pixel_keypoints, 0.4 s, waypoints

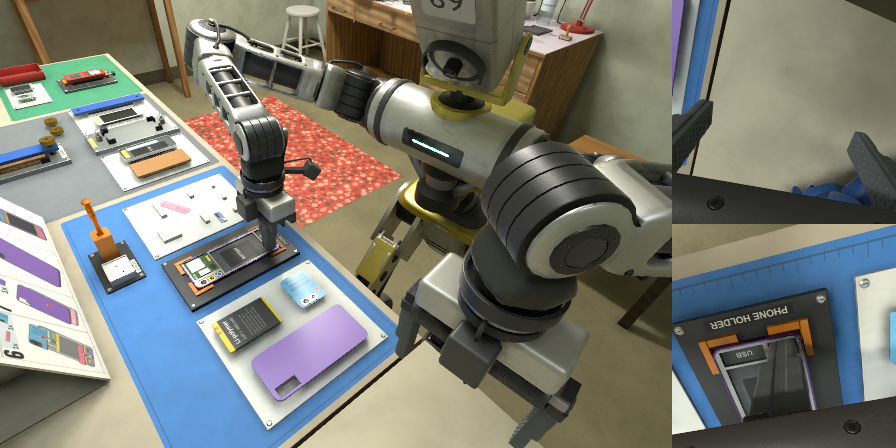R -121 31 713, -4 75 66, 64 53 -56, 0. L 114 148 362, -4 75 66, 73 47 -49, 110. Base. Camera 523, 4 -75 -66

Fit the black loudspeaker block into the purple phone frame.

R420428496422504501431518491 L662621497689817498564673498 B500500500
